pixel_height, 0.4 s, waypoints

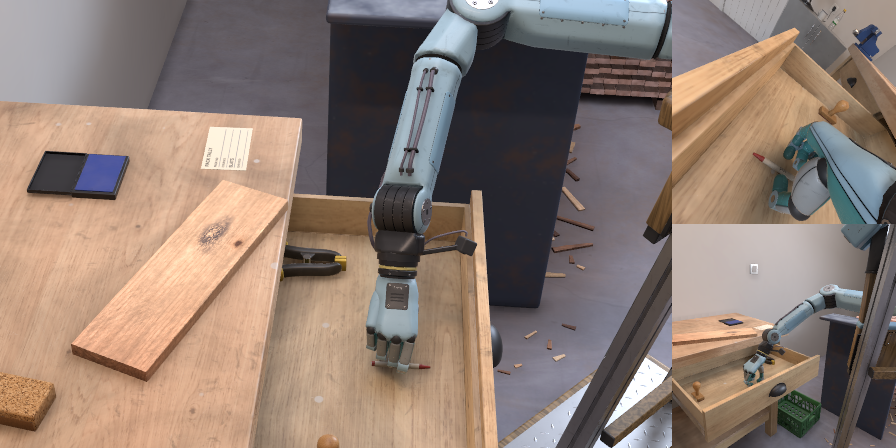R 133 1234 1204, 0 100 0, -9 0 -100, 13, tips 17 27 106, 18 66 107, 6 43 74, -10 40 66, -21 39 60. Camera 1249, 2 63 78, 100 -3 0

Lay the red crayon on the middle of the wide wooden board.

R400364004500498501499t500502500i499501500m500500500r500500500l500499500
